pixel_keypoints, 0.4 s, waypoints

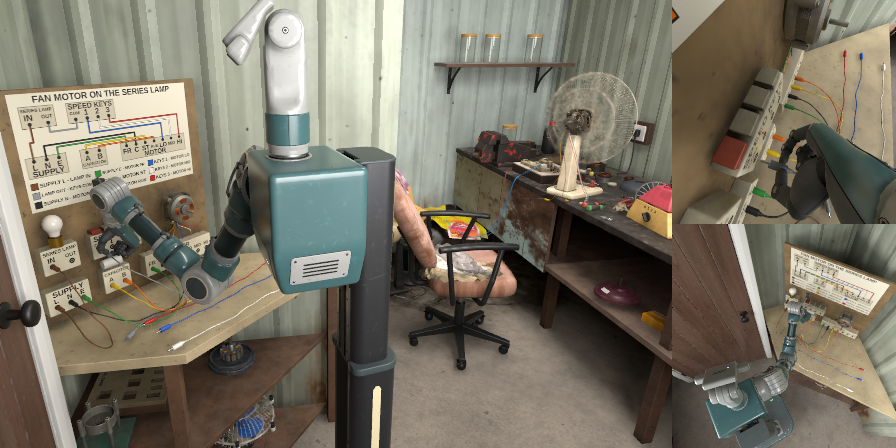R -624 91 1313, -59 78 20, 54 19 82, 1, tips 19 34 107, 22 56 109, 7 45 63, -10 43 56, -22 42 51. Base. Camera 1520, 0 -94 -35

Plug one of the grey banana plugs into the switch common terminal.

R295496502271547505275547499t502511494i499491494m500500500r500500500l501499501 B500500500
